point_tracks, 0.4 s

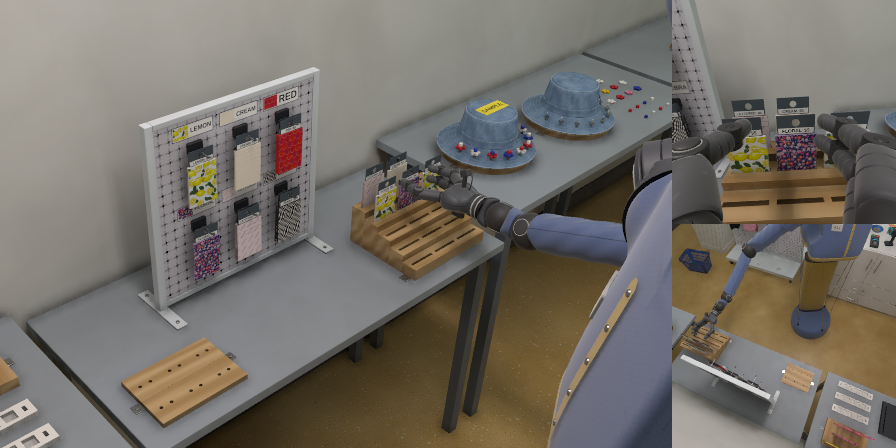R 221 -117 2190, -68 -39 62, 72 -25 64, 85, tips 0 -55 177, 15 53 178, -15 53 178. Base. Camera 2076, 5 -83 -56
0: (454.7, 195.1, 2.116)
1: (406.0, 182.6, 2.156)
2: (432.4, 174.0, 2.224)
3: (0.000, -0.055, 0.177)
4: (0.015, 0.053, 0.178)
5: (-0.015, 0.053, 0.178)
base: (0.000, 0.000, 0.000)

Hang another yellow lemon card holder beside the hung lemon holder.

0: (473.2, 199.1, 2.193)
1: (425.9, 187.0, 2.234)
2: (451.0, 178.7, 2.301)
3: (0.000, -0.054, 0.176)
5: (-0.015, 0.052, 0.178)
